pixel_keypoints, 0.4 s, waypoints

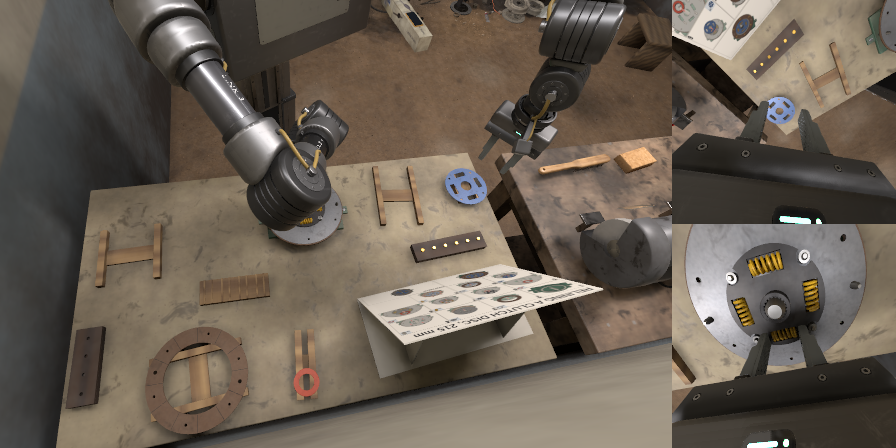R -93 -89 956, -10 45 89, -98 12 -17, 40. L 339 -135 745, -9 45 89, -77 -60 23, 43. Base. Camera 878, 9 -45 -89

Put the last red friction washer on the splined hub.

R466401471476441474454444474 L689344500 B500500500
